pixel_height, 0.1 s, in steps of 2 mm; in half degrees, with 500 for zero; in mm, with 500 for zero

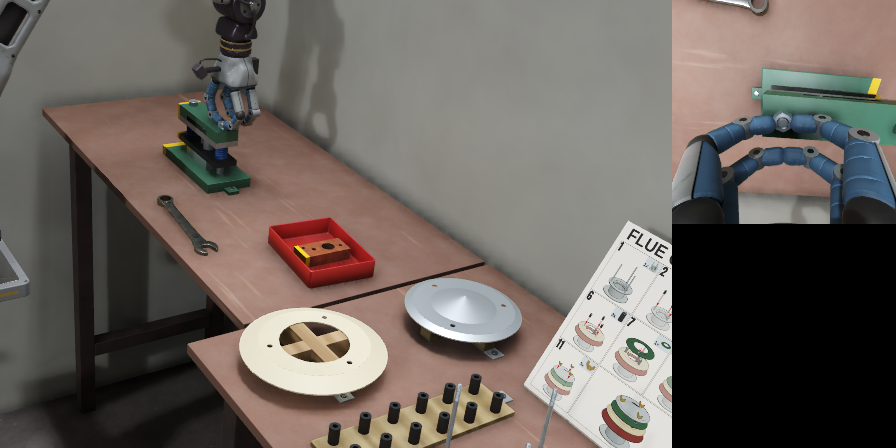R -140 671 1707, -1 100 0, -64 -1 77, 13, tips 19 -15 130, 18 14 130, -18 5 127, -18 -6 127. Camera 1650, 5 45 89, 99 -10 0

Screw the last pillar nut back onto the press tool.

R231127489500557500487t500507497i500487494m500497499r500504499
